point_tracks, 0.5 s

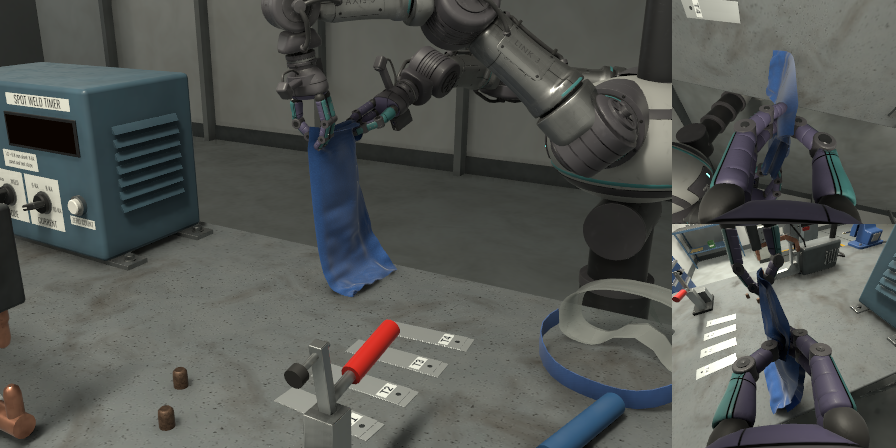R 29 -133 994, -69 57 -45, -64 -21 74, 0, tips 0 -4 98, 8 3 99, -8 3 98. L -24 -110 920, 18 90 39, -88 -3 48, 0, tips 0 4 97, 8 -3 98, -8 -3 98. Camera 1272, -2 -94 -33
0: (410.4, 87.5, 1.047)
1: (360.1, 129.1, 0.986)
2: (350.6, 127.6, 1.001)
3: (0.000, -0.004, 0.098)
4: (0.008, 0.003, 0.099)
5: (-0.008, 0.003, 0.098)
10: (297.9, 46.9, 0.874)
11: (310.1, 139.1, 0.925)
12: (323.4, 138.7, 0.915)
13: (0.000, 0.004, 0.097)
14: (0.008, -0.003, 0.098)
15: (-0.008, -0.003, 0.098)

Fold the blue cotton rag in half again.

0: (419.8, 56.1, 1.032)
1: (373.1, 98.4, 0.969)
2: (362.6, 96.9, 0.982)
3: (0.000, 0.015, 0.086)
4: (0.008, -0.013, 0.090)
5: (-0.008, -0.010, 0.091)
10: (320.3, 9.5, 0.846)
11: (322.3, 105.8, 0.903)
12: (336.1, 106.8, 0.894)
13: (0.000, -0.014, 0.087)
14: (0.008, 0.011, 0.090)
15: (-0.008, 0.011, 0.090)
